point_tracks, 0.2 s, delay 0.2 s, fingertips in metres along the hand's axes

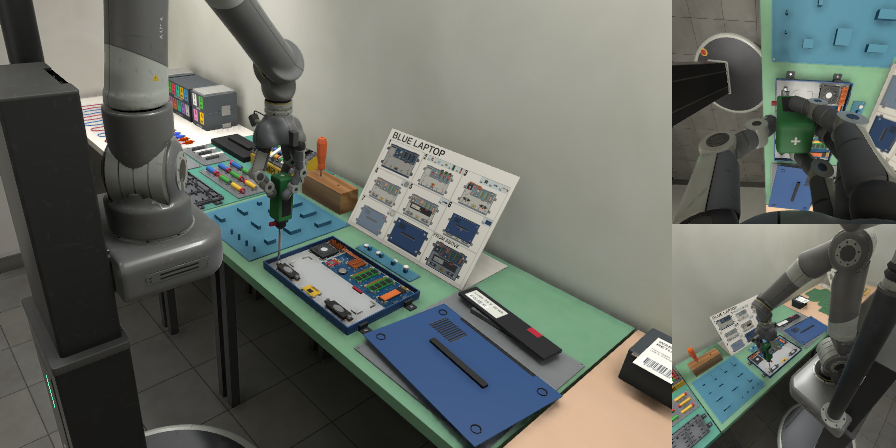R -132 -83 1233, -5 88 47, 77 -27 58, 35, tips 0 -20 173, 30 14 175, 0 38 178, -30 -1 175. Base. Camera 737, 5 -88 -47
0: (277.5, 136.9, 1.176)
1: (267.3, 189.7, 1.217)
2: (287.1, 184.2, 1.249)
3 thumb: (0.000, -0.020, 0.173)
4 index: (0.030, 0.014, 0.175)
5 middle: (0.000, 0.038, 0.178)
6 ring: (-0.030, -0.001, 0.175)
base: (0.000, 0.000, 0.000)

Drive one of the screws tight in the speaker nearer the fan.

0: (275.4, 137.3, 1.171)
1: (269.0, 189.2, 1.219)
2: (283.4, 184.9, 1.241)
3 thumb: (0.000, 0.011, 0.158)
4 index: (0.030, 0.006, 0.172)
5 middle: (0.000, 0.002, 0.165)
6 ring: (-0.030, -0.003, 0.175)
